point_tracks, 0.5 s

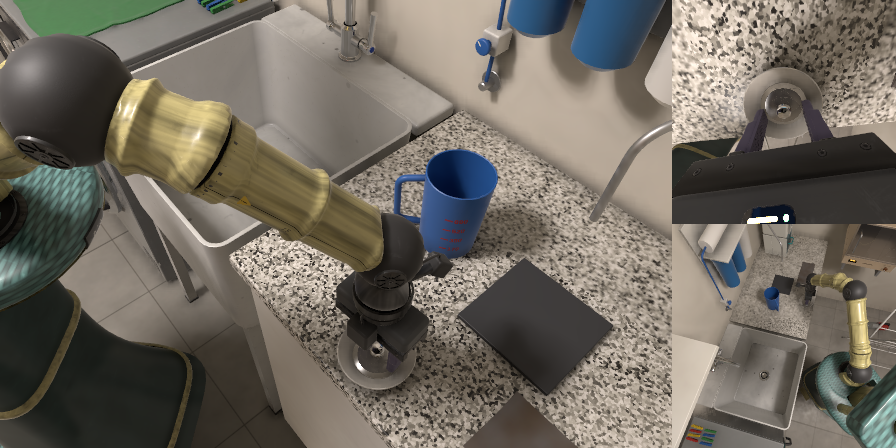R 56 168 709, 1 63 77, 72 53 -45, 49. Camera 1005, -1 -63 -78
0: (380.9, 301.3, 0.616)
1: (357.5, 331.0, 0.724)
2: (395.8, 363.6, 0.693)

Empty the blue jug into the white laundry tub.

0: (387.7, 286.1, 0.589)
1: (357.9, 302.7, 0.710)
2: (418.4, 347.8, 0.670)
